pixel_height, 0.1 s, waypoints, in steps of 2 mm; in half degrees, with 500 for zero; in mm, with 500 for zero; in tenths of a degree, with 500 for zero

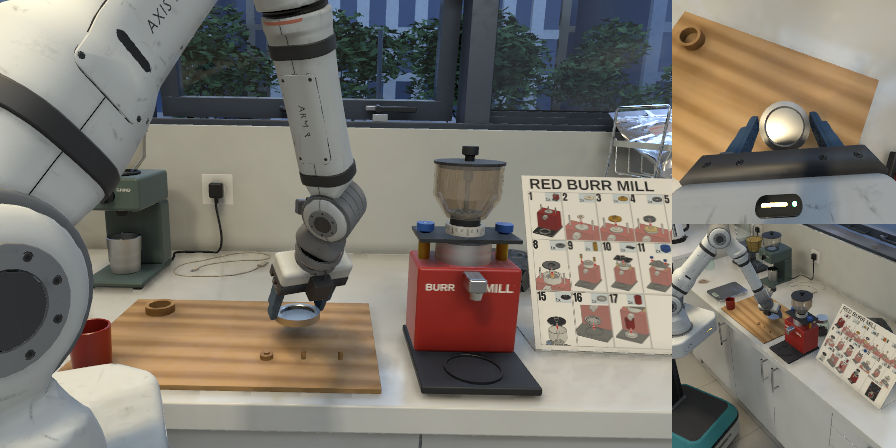R -58 300 750, -26 82 51, 89 0 46, 72. Base. Camera 1158, 0 21 98, 100 -2 0

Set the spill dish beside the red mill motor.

R296286445501500500489 B501500500
